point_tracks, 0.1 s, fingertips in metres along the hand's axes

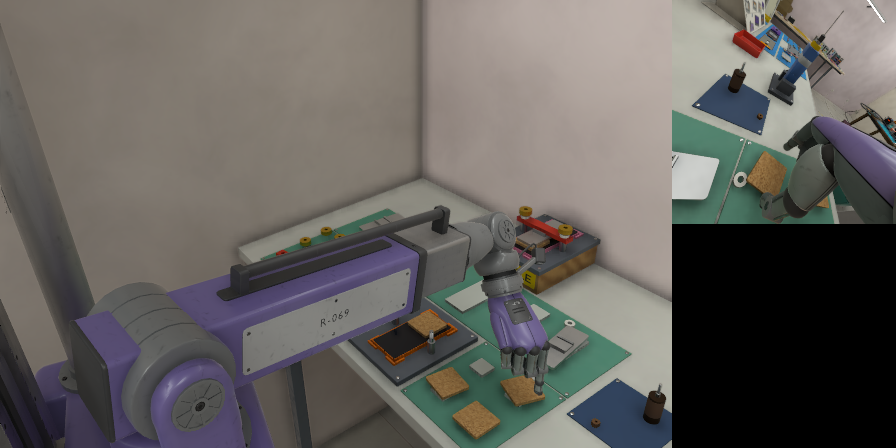R 309 239 975, 8 86 50, 27 47 -84, 40, tips 16 7 122, 15 88 122, 6 36 86, -9 31 78, -18 33 70. Base. Camera 766, -7 -86 -50
0: (530.0, 311.7, 0.915)
1: (514.2, 357.5, 1.000)
2: (533.9, 382.0, 0.950)
3 thumb: (0.016, 0.007, 0.122)
4 index: (0.015, 0.088, 0.122)
5 middle: (0.006, 0.036, 0.086)
6 ring: (-0.009, 0.031, 0.078)
7 little: (-0.018, 0.033, 0.070)
base: (0.000, 0.000, 0.000)

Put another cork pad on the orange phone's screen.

0: (529.9, 312.9, 0.914)
1: (514.4, 359.1, 0.998)
2: (533.2, 383.8, 0.948)
4 index: (0.015, 0.088, 0.123)
5 middle: (0.007, 0.036, 0.086)
